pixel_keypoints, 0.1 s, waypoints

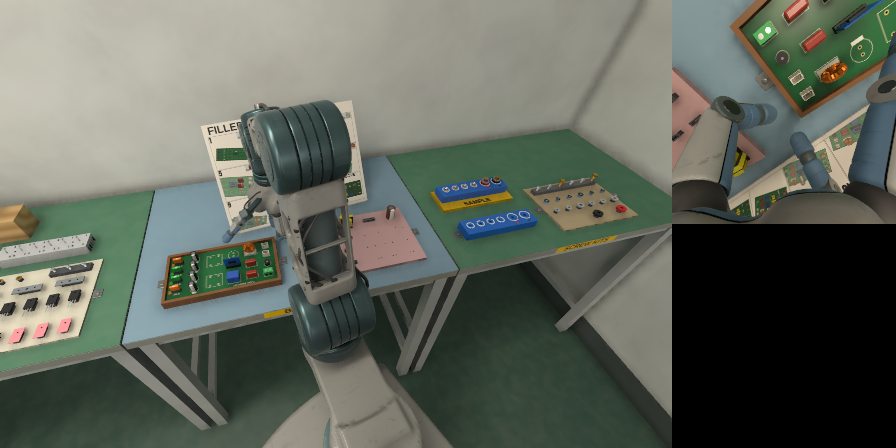R -152 11 824, -1 70 72, -39 -66 64, 28, tips 0 -24 158, 124 0 139, 0 24 158, -123 0 139. Base. Head -37 45. Camera 1436, 0 -70 -71

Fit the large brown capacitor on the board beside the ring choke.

R477439536484501532473483533t500500500i500500500m500501500r500500500 B500500500 E501500
